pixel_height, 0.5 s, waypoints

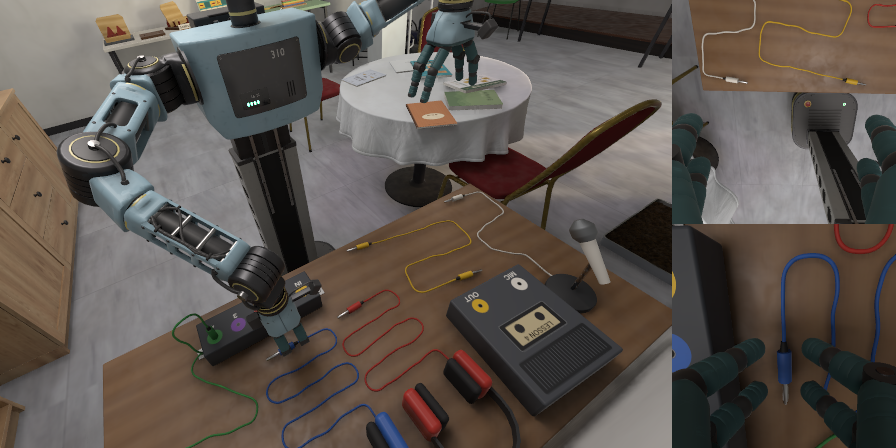R -147 603 311, 4 100 6, 48 3 -88, 25, tips 19 -21 131, 19 20 131, -19 21 131, -19 -21 131. L 202 262 673, 0 100 0, -86 0 -51, 112, tips 19 66 131, 19 -66 131, -19 -66 131, -19 66 131. Base. Camera 661, -6 69 72, 100 9 0

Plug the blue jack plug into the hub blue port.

R292339026499498504499t500501500i500500500m500499500r500500500 L442084399 B500500500
